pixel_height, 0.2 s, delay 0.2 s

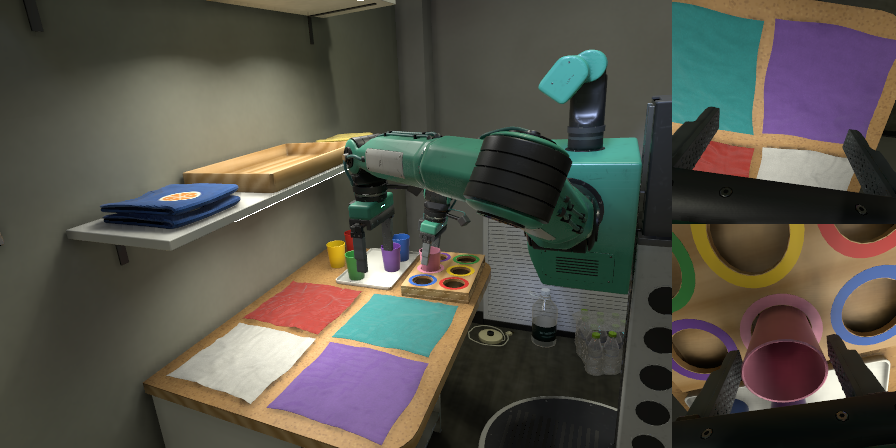R 236 526 1280, -14 99 8, -52 0 -86, 74. L 48 342 862, 0 100 0, -51 0 -86, 110. Base. Camera 601, -3 30 95, 100 10 0

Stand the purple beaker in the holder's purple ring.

R428244110 L375254259 B500500500
